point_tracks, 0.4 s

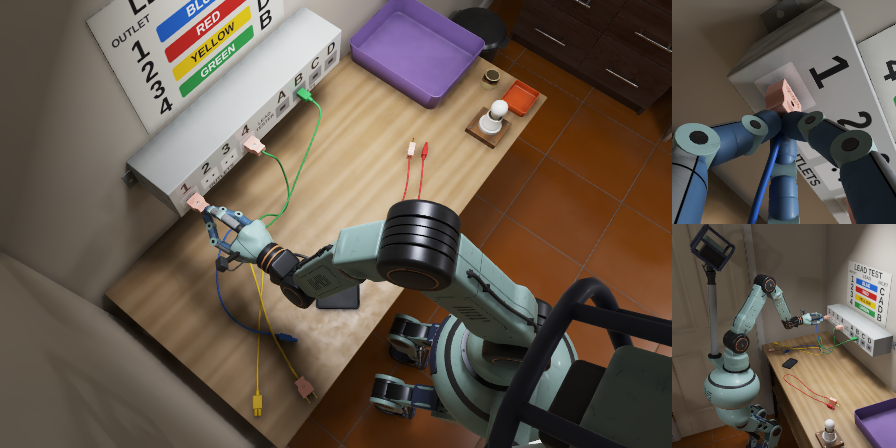R -259 -22 1014, -79 -55 27, 53 -84 -15, 0, tips 0 -11 147, 6 3 148, -5 3 148. Base. Camera 1978, 4 -39 -92
0: (253.9, 244.7, 0.981)
1: (208.8, 216.6, 1.015)
2: (213.5, 208.6, 1.012)
3: (0.000, -0.011, 0.147)
4: (0.006, 0.003, 0.148)
5: (-0.005, 0.003, 0.148)
base: (0.000, 0.000, 0.000)

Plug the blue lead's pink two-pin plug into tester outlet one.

0: (247.3, 239.5, 0.985)
1: (202.1, 212.5, 1.020)
2: (207.7, 202.8, 1.017)
3: (0.000, 0.001, 0.140)
4: (-0.013, -0.008, 0.136)
5: (0.012, -0.007, 0.137)
